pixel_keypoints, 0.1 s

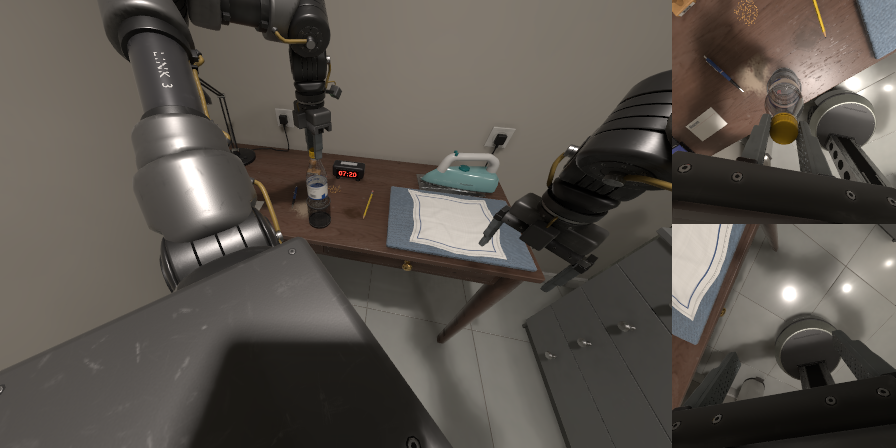R 341 69 426, 0 69 72, 54 61 -58, 110. L -60 -202 624, 0 69 72, 54 61 -58, 30. Camera 1349, 0 -69 -72

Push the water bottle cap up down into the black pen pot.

R722485500 L475343545480409554477404524
